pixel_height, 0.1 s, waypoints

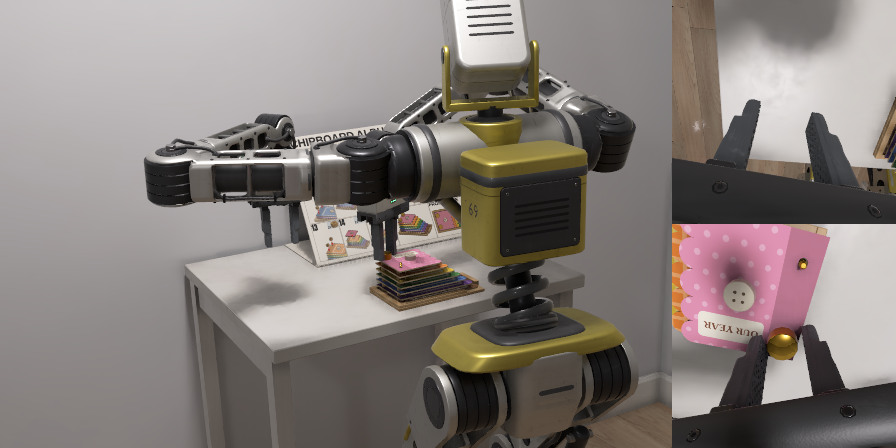R 66 561 1675, 0 100 0, -62 0 -78, 31. L -132 509 1631, 0 100 1, 95 0 31, 40. Base. Camera 653, -2 29 96, 100 5 0

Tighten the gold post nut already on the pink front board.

R384251092500452500469 L281237144500500500500 B501500500
